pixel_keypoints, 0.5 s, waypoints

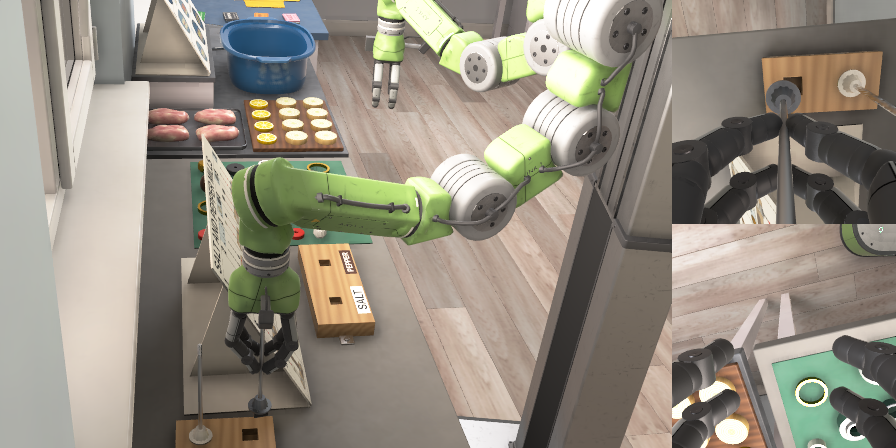R 109 -294 1863, -8 85 51, -4 51 -86, 60, tips 18 -38 146, 18 38 147, -18 38 147, -18 -38 147. L -102 180 1116, -9 86 51, -99 -4 -10, 1, tips 18 8 147, 18 -9 146, -18 -6 146, -18 5 146. Base. Camera 887, 8 -85 -51

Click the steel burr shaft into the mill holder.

R552232500546297502546318498t500500500i500500500m500500500r500500500 L468577520459685516467679523t500490495i500513494m500512494r500488494 B500500500
